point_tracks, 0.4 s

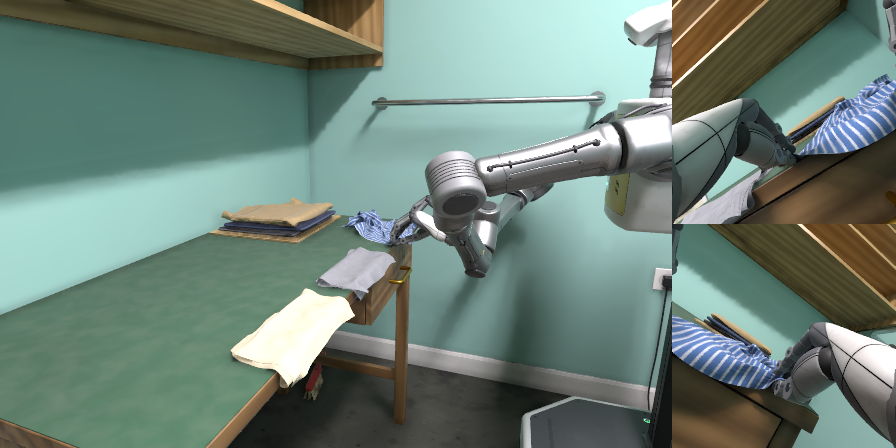R 249 -11 1446, -76 50 41, -55 -83 -1, 1, tips 16 33 134, 25 51 134, 7 51 135, -12 52 132. L 170 40 1252, -74 49 46, 54 84 -3, 0, tips 16 -38 137, 25 -53 135, 7 -52 136, -11 -51 132. Base. Camera 1171, -1 -97 -25
0: (442.9, 200.5, 1.397)
1: (413.0, 222.4, 1.446)
2: (409.4, 216.9, 1.446)
3: (0.016, 0.033, 0.134)
4: (0.025, 0.051, 0.134)
5: (0.007, 0.051, 0.135)
6: (-0.012, 0.052, 0.132)
10: (430.8, 215.8, 1.196)
11: (397.2, 240.0, 1.251)
12: (393.3, 234.0, 1.252)
13: (0.016, -0.038, 0.137)
14: (0.025, -0.053, 0.135)
15: (0.007, -0.052, 0.136)
16: (-0.011, -0.051, 0.132)
base: (0.000, 0.000, 0.000)

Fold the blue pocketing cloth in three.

0: (442.3, 200.8, 1.398)
1: (412.3, 222.4, 1.447)
2: (408.9, 217.3, 1.447)
3: (0.017, 0.042, 0.132)
4: (0.023, 0.047, 0.133)
5: (0.007, 0.049, 0.134)
10: (429.9, 216.1, 1.197)
11: (396.2, 240.1, 1.252)
12: (392.3, 234.1, 1.253)
13: (0.024, -0.090, 0.108)
14: (0.018, -0.028, 0.121)
15: (0.005, -0.038, 0.127)
